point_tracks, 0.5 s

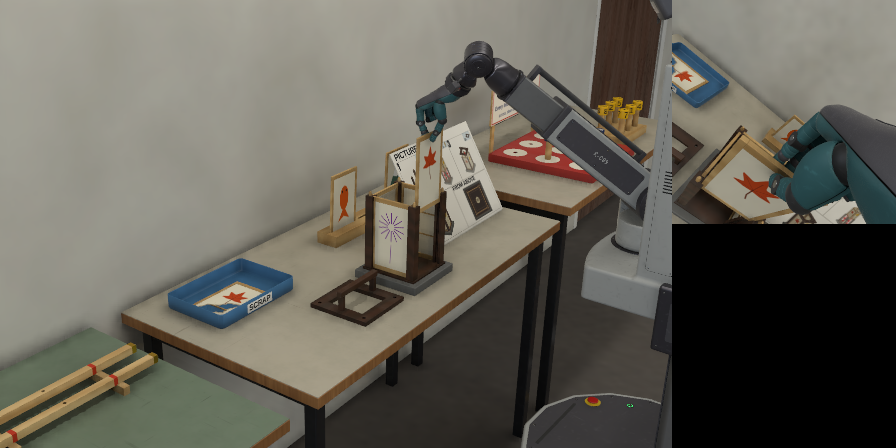R 230 -217 2189, -1 93 36, -82 -22 53, 1, tips 14 39 122, 23 55 121, 5 55 123, -8 29 64, -17 32 56. Base. Camera 1820, 0 -92 -38
0: (430.8, 87.1, 2.145)
1: (432.1, 135.8, 2.183)
2: (424.5, 134.4, 2.195)
3: (0.014, 0.039, 0.122)
4: (0.023, 0.055, 0.121)
5: (0.005, 0.055, 0.123)
6: (-0.008, 0.029, 0.064)
7: (-0.017, 0.032, 0.056)
base: (0.000, 0.000, 0.000)

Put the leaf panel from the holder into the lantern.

0: (429.8, 118.1, 2.174)
1: (430.8, 165.6, 2.213)
2: (423.8, 164.1, 2.223)
3: (0.015, 0.052, 0.116)
4: (0.022, 0.050, 0.119)
5: (0.005, 0.049, 0.120)
6: (-0.009, 0.029, 0.063)
7: (-0.017, 0.032, 0.057)
